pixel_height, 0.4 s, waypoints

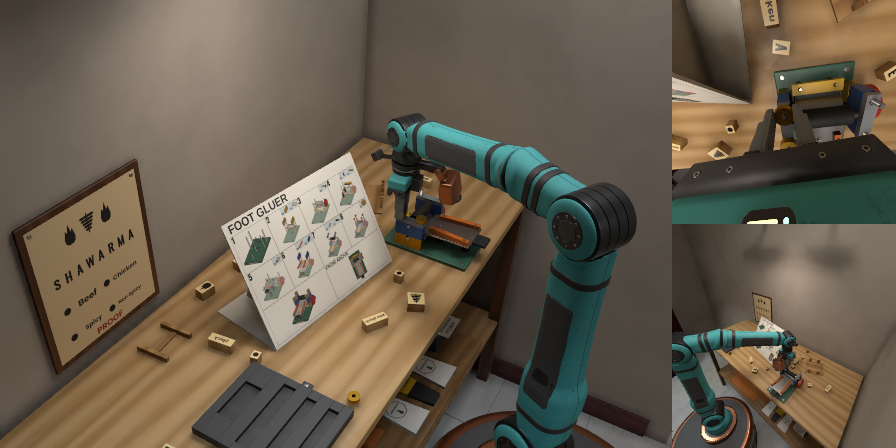R 186 1001 1461, 0 100 0, 43 0 90, 24. Base. Camera 1110, 1 58 81, 100 -2 0

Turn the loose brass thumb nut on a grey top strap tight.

R401210110499530500515 B500500500
